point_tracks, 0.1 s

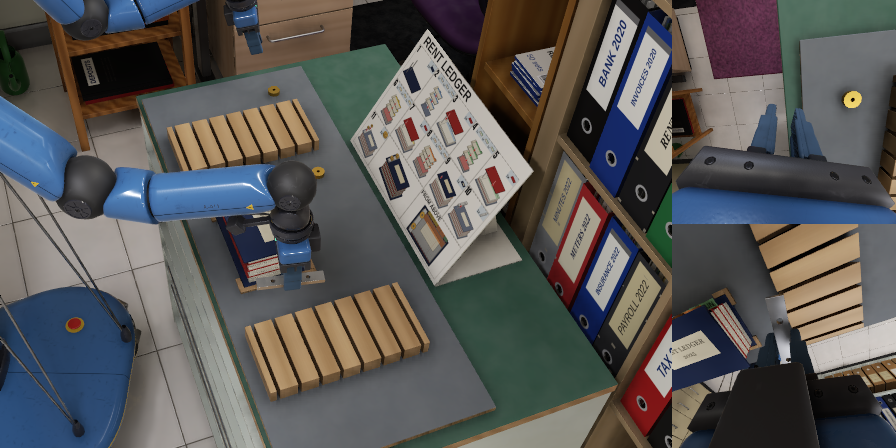R -76 89 1467, -5 66 75, 18 75 -64, 19. L -184 -412 1982, 15 57 81, 11 80 -58, 22. Base. Camera 1309, 5 -66 -75
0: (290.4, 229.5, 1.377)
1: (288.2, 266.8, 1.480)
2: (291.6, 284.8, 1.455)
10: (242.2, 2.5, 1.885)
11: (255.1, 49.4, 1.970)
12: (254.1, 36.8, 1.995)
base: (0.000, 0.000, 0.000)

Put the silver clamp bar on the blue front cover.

0: (287.1, 211.0, 1.403)
1: (285.8, 253.1, 1.500)
2: (287.9, 262.0, 1.487)
10: (254.1, 9.4, 1.870)
11: (261.7, 61.3, 1.945)
12: (263.5, 43.0, 1.983)
